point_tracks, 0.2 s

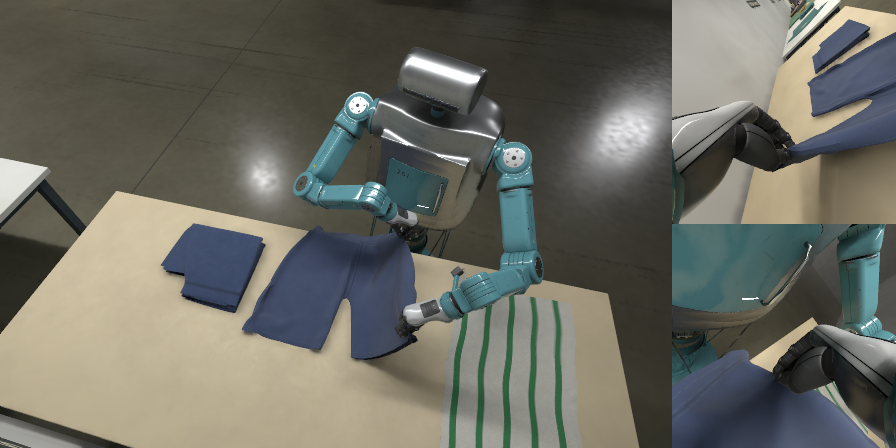R 210 34 1203, 3 63 77, 100 -4 0, 0, tips 12 46 122, 20 52 124, 4 56 125. L 186 268 968, -15 65 75, 97 -3 22, 0, tips 9 -44 122, 21 -51 124, 3 -57 125. Base. Camera 1951, 1 -60 -80
0: (405.2, 208.9, 1.110)
1: (397.7, 234.0, 1.203)
2: (404.0, 233.7, 1.203)
3: (0.012, 0.046, 0.122)
4: (0.020, 0.052, 0.124)
5: (0.004, 0.056, 0.125)
10: (422.6, 304.4, 0.879)
11: (411.1, 327.0, 0.970)
12: (403.8, 327.7, 0.966)
13: (0.009, -0.044, 0.122)
14: (0.021, -0.051, 0.124)
15: (0.003, -0.057, 0.125)
base: (0.000, 0.000, 0.000)

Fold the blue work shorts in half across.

0: (397.4, 203.8, 1.101)
1: (391.1, 229.5, 1.194)
2: (397.5, 229.2, 1.193)
3: (0.019, 0.069, 0.110)
4: (0.020, 0.034, 0.115)
5: (0.004, 0.046, 0.120)
10: (411.0, 297.2, 0.864)
11: (401.2, 321.2, 0.955)
12: (393.7, 321.9, 0.951)
13: (0.018, -0.069, 0.110)
14: (0.019, -0.034, 0.115)
15: (0.004, -0.045, 0.119)
